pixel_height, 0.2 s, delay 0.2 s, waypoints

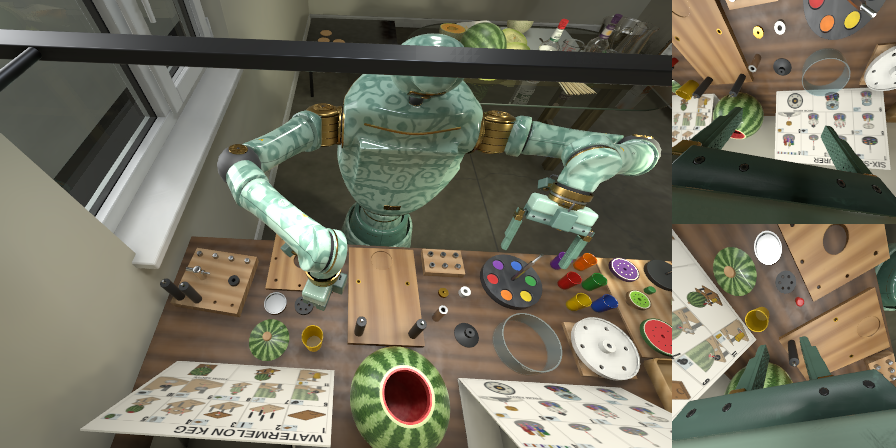R -17 655 251, 1 100 0, 35 0 94, 44. L 441 569 316, -19 86 -47, 92 -1 -39, 110. Base. Camera 877, 1 83 56, 100 -1 0

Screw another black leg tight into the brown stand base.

R301293219500495501500 L534252309500500500500 B500500500
